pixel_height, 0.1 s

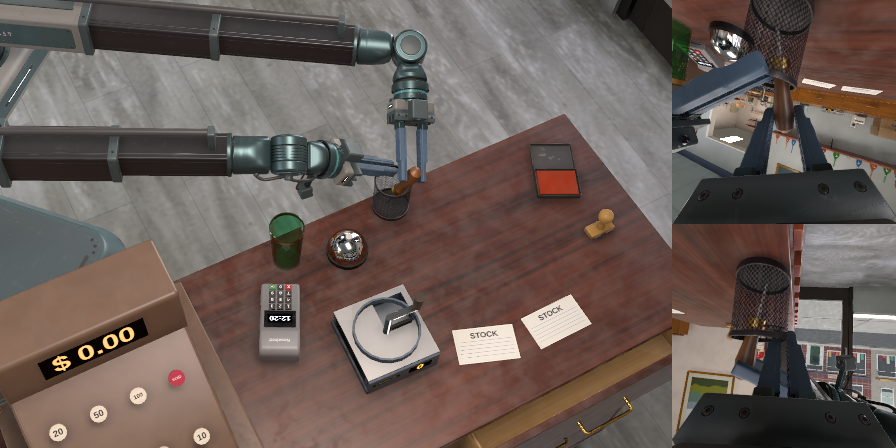R 177 1521 1025, 79 55 28, -34 1 94, 6. L 216 1484 984, 3 39 -92, 94 29 16, 27. Camera 1607, 4 86 51, 100 -5 0

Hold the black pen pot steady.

R387167085500500500494 L411175122501500500473
